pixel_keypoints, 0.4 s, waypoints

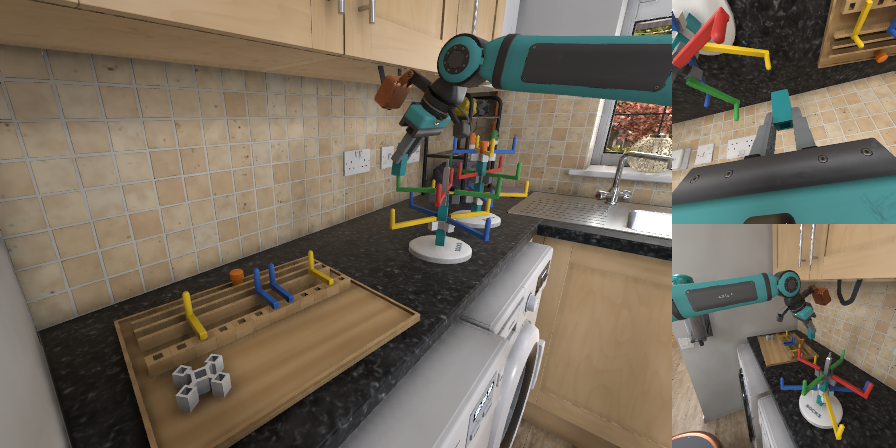R 151 -156 732, -41 65 64, -70 23 -68, 23. Base. Camera 363, -2 -95 -31

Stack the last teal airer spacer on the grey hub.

R644289621613358576612358594
